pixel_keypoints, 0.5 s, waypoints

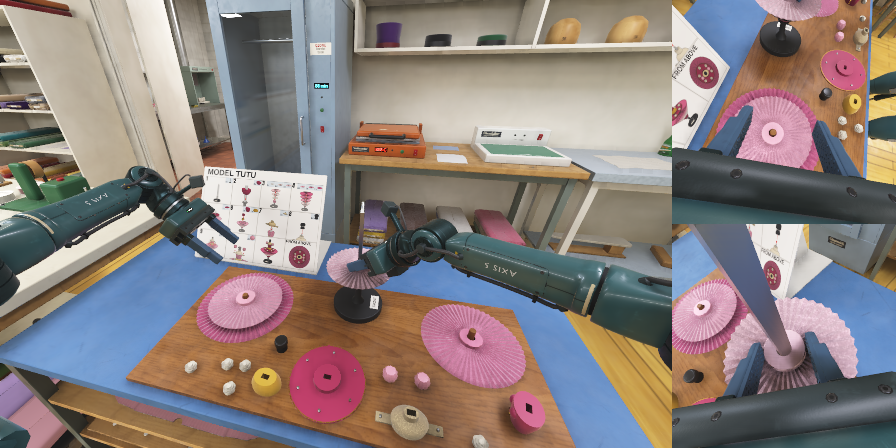R 59 87 617, -51 29 81, 74 -33 59, 48. L -253 54 607, 72 65 26, -12 48 -87, 70. Base. Camera 527, 0 -87 -48

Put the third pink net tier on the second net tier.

R576530449523561442548537468 L352544597387605593403569582 B500500500
